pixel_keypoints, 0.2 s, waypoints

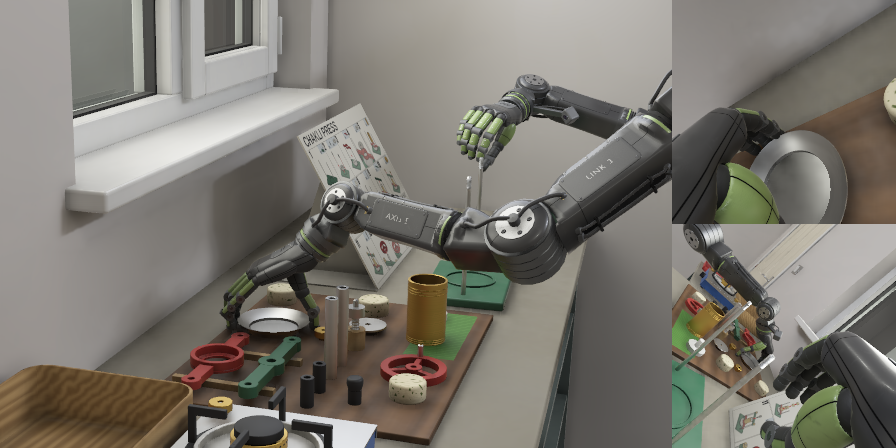R 268 -119 1989, -46 87 -19, -35 -37 -86, 30, tips 15 25 124, 21 69 126, 4 70 125, -12 70 122, -28 72 109. L -101 150 1658, -8 96 25, 99 10 -4, 96, tips 15 21 118, 22 -102 124, 4 -103 124, -12 -103 121, -28 -112 97. Base. Camera 588, 2 -97 -25

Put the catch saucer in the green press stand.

R671320500647412501640393499t500500500m500500500r500500500l500500500 L439532500t500500500i500507501m500505501r500502500l500500500 B500500500
